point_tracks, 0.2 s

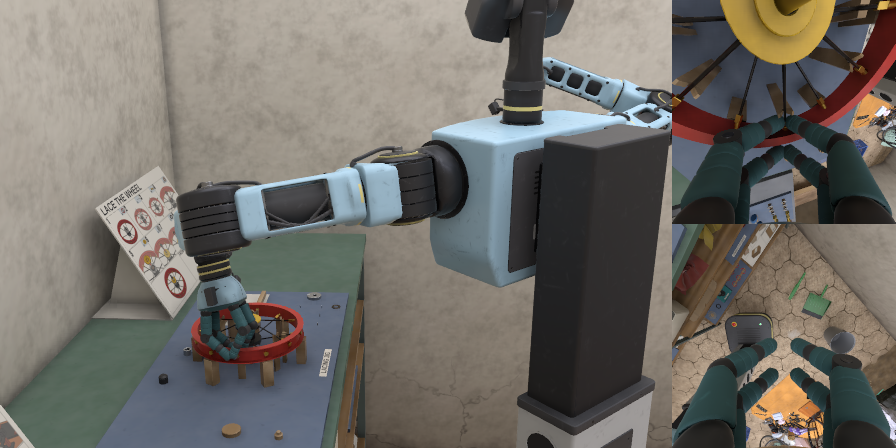R 409 -138 1589, 2 96 30, 80 -19 56, 13, tips 19 -14 131, 19 15 131, -19 15 131, -19 -14 131. L -184 228 1281, 23 97 2, 94 -22 -25, 0, tips 18 9 130, 19 -7 129, -19 -6 129, -19 6 129. Base. Camera 683, -2 -95 -30
0: (520.9, 107.3, 1.553)
1: (513.0, 162.2, 1.579)
2: (522.7, 160.1, 1.598)
3: (0.019, -0.014, 0.131)
4: (0.019, 0.015, 0.131)
5: (-0.019, 0.015, 0.131)
6: (-0.019, -0.014, 0.131)
10: (217.2, 284.6, 1.278)
11: (237.9, 348.2, 1.279)
12: (227.8, 350.1, 1.284)
13: (0.018, 0.009, 0.130)
14: (0.019, -0.007, 0.129)
15: (-0.019, -0.006, 0.129)
16: (-0.019, 0.006, 0.129)
base: (0.000, 0.000, 0.000)

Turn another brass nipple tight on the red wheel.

0: (520.7, 107.3, 1.553)
1: (512.8, 162.1, 1.579)
2: (522.5, 160.0, 1.598)
4: (0.019, 0.014, 0.131)
5: (-0.019, 0.014, 0.130)
10: (231.6, 283.0, 1.274)
11: (239.9, 349.0, 1.279)
12: (229.1, 349.1, 1.282)
13: (0.018, -0.005, 0.123)
14: (0.019, 0.014, 0.117)
15: (-0.019, 0.014, 0.117)
16: (-0.019, -0.014, 0.117)
